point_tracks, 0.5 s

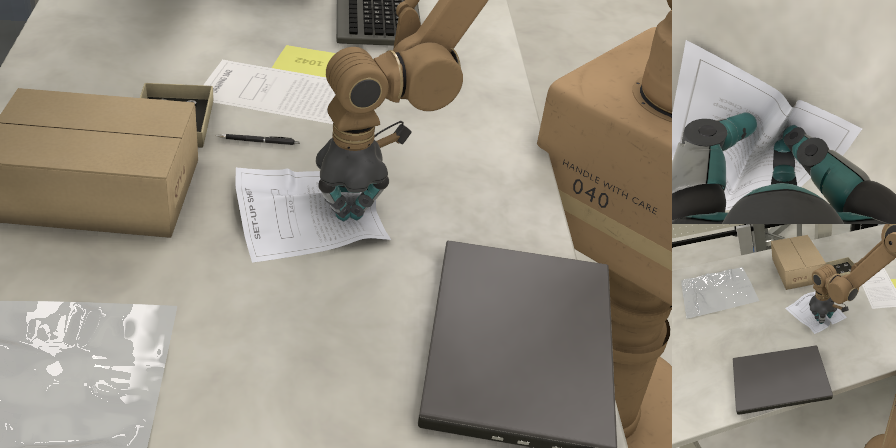R 20 -26 1461, -4 78 62, 17 62 -77, 21, tips 0 -42 119, 9 5 120, -9 5 120. Camera 910, 4 -78 -62
0: (352.2, 138.9, 1.386)
1: (345.8, 197.2, 1.477)
2: (350.6, 213.8, 1.445)
3: (0.000, -0.042, 0.119)
4: (0.009, 0.005, 0.120)
5: (-0.009, 0.005, 0.120)

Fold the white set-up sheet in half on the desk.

0: (351.3, 136.3, 1.383)
1: (344.7, 194.1, 1.475)
2: (350.1, 212.5, 1.440)
3: (0.000, -0.043, 0.120)
4: (0.012, 0.007, 0.121)
5: (-0.012, 0.007, 0.121)
